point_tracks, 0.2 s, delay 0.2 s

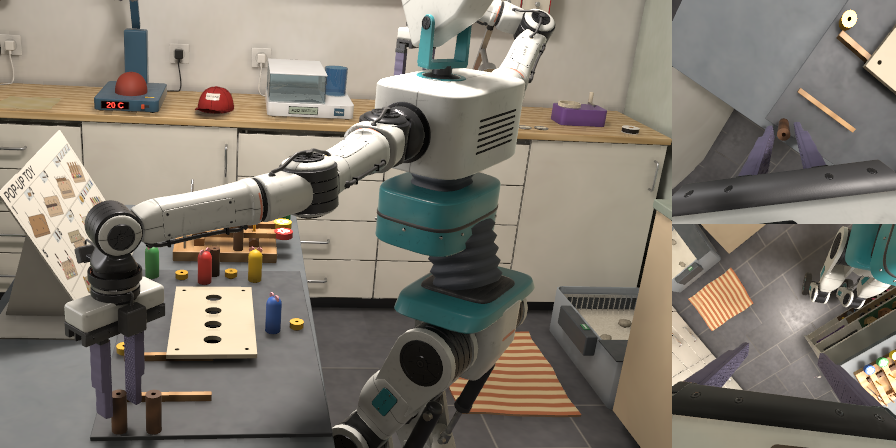R 201 -351 2089, -7 94 35, -58 24 -77, 128. L -304 247 1109, -7 94 35, 63 -23 74, 38. Base. Camera 693, 7 -94 -35
0: (415.7, 44.2, 2.048)
1: (425.0, 87.2, 2.146)
2: (396.4, 93.6, 2.032)
10: (115.8, 323.2, 1.068)
11: (135.0, 391.4, 1.131)
12: (100.9, 407.7, 1.088)
base: (0.000, 0.000, 0.000)

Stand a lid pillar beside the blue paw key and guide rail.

0: (415.8, 44.2, 2.048)
1: (425.1, 87.2, 2.146)
2: (396.5, 93.6, 2.032)
10: (115.7, 323.1, 1.067)
11: (124.0, 396.5, 1.117)
12: (112.1, 402.2, 1.102)
base: (0.000, 0.000, 0.001)
